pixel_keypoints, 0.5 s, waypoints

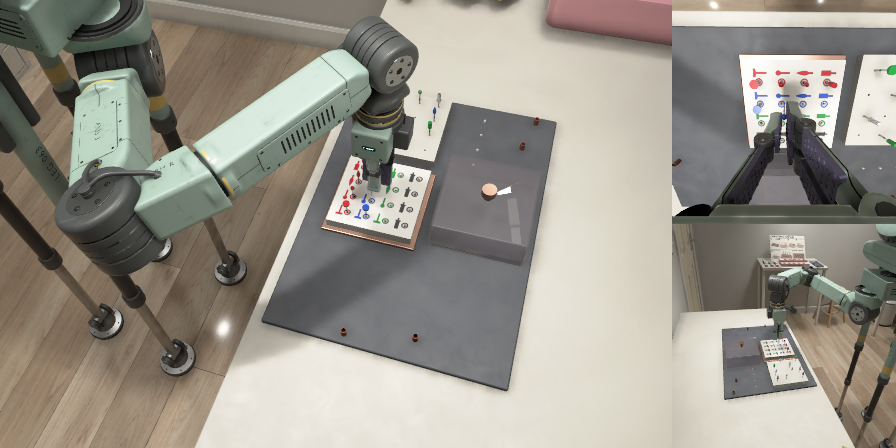R 60 -69 952, 3 53 84, 31 -81 50, 4. Base. Camera 1628, -6 -55 -83

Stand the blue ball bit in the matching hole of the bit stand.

R540359505536445506541429503 B500500500
